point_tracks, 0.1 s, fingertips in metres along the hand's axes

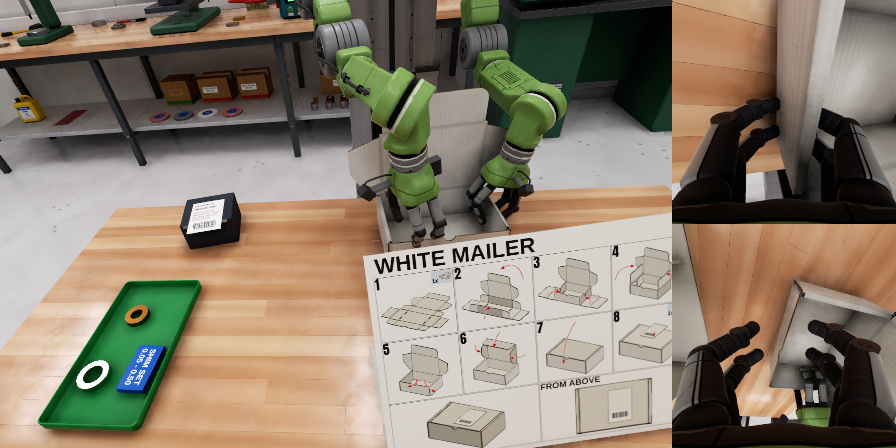R 148 1 711, 22 66 71, -34 -63 69, 53, tips 19 -34 146, 18 35 146, -18 34 146, -18 -34 146. L 340 -20 877, -15 77 62, -99 -7 -15, 7, tips 19 12 144, 18 -11 144, -18 -12 144, -18 11 144. Base. Camera 601, -10 -77 -63
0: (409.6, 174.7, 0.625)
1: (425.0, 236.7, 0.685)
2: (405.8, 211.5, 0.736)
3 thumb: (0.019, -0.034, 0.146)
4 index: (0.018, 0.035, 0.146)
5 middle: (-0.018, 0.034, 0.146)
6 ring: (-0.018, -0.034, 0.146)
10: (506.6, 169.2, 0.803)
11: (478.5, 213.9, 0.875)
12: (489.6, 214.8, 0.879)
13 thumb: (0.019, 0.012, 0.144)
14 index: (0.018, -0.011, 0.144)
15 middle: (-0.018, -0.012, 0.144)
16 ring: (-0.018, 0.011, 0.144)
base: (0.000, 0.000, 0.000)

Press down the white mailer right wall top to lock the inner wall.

0: (417.1, 178.6, 0.613)
1: (428.8, 242.2, 0.674)
2: (414.3, 213.9, 0.725)
3 thumb: (0.019, -0.034, 0.147)
5 middle: (-0.018, 0.035, 0.146)
10: (506.5, 169.7, 0.804)
11: (479.8, 214.5, 0.876)
12: (487.9, 215.1, 0.879)
13 thumb: (0.019, 0.009, 0.142)
14 index: (0.017, -0.006, 0.142)
15 middle: (-0.019, -0.006, 0.142)
16 ring: (-0.019, 0.003, 0.140)
